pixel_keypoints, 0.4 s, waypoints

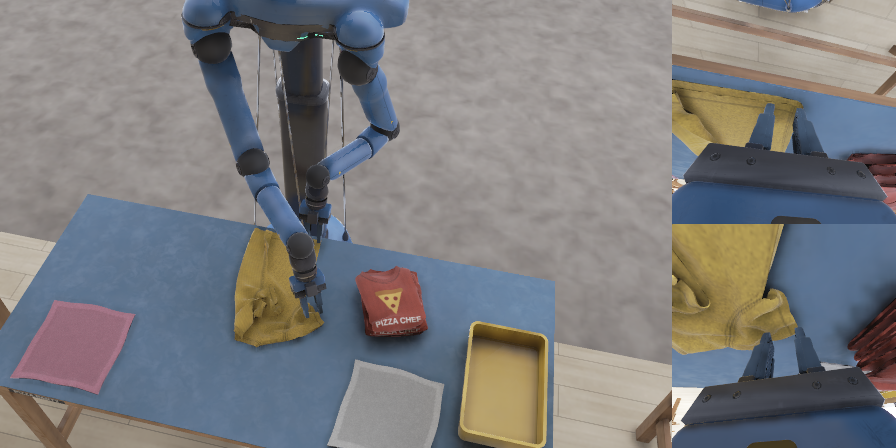R -68 255 1929, 14 87 47, 93 -28 23, 31. L -73 43 2130, -8 84 53, 98 17 -13, 28. Base. Camera 1691, 1 -64 -77

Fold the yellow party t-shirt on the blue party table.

R464567487457616495477616487 L479471500484520500470516500 B500500500
